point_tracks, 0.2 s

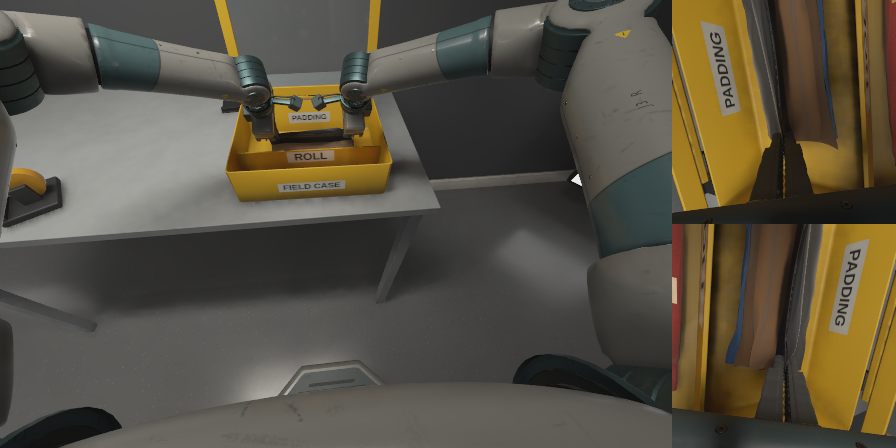R 34 -274 776, -4 7 100, -7 -100 6, 3. L -181 -261 765, -5 7 100, 7 100 -6, 4. Base. Head -6 54. Camera 1386, 0 -58 -82
0: (350.6, 111.1, 0.656)
1: (346.7, 134.8, 0.775)
2: (346.2, 127.2, 0.776)
10: (264.3, 114.7, 0.646)
11: (273.7, 138.3, 0.764)
12: (273.3, 130.4, 0.766)
base: (0.000, 0.000, 0.000)
head: (-0.099, 0.949)

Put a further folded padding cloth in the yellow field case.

0: (351.2, 121.9, 0.660)
1: (347.3, 143.5, 0.779)
2: (346.7, 136.3, 0.781)
10: (265.5, 125.8, 0.649)
11: (274.7, 147.7, 0.768)
12: (274.2, 139.3, 0.770)
